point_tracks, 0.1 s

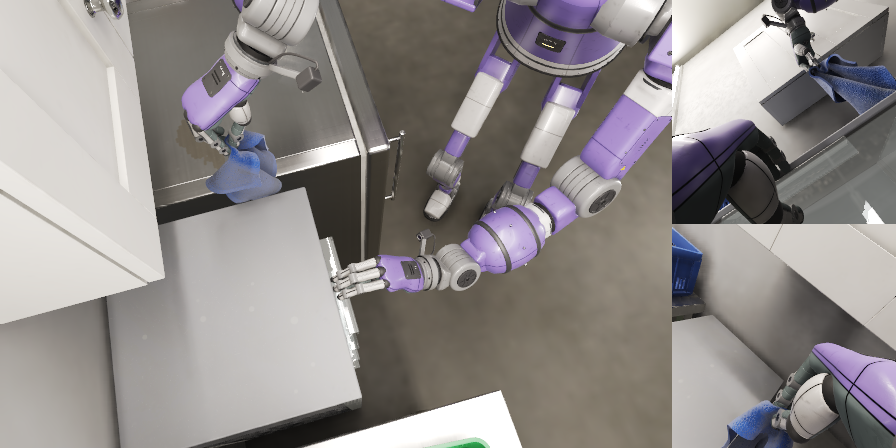R -158 -115 711, -4 41 91, -89 40 -22, 0, tips 15 37 124, 21 50 125, 4 47 125, -12 47 122. L 14 108 887, -91 35 21, 31 28 91, 40, tips 15 -19 125, 21 -74 125, 4 -75 125, -12 -75 122. Camera 865, -5 -36 -93
0: (209.6, 88.7, 0.601)
1: (231.9, 140.7, 0.713)
2: (218.8, 145.7, 0.709)
3: (0.015, 0.037, 0.124)
4: (0.021, 0.050, 0.125)
5: (0.004, 0.047, 0.125)
6: (-0.012, 0.047, 0.122)
10: (405.8, 260.6, 0.862)
11: (347.7, 285.5, 0.914)
12: (337.8, 280.0, 0.860)
13: (0.015, -0.019, 0.125)
14: (0.021, -0.074, 0.125)
15: (0.004, -0.075, 0.125)
16: (-0.012, -0.075, 0.122)

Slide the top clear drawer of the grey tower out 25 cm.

0: (213.8, 93.6, 0.592)
1: (235.6, 145.8, 0.703)
2: (222.4, 150.9, 0.699)
3: (0.025, 0.089, 0.085)
4: (0.017, 0.016, 0.103)
5: (0.006, 0.030, 0.114)
10: (405.8, 260.5, 0.861)
11: (347.7, 285.4, 0.914)
12: (337.8, 279.9, 0.859)
15: (0.004, -0.074, 0.125)
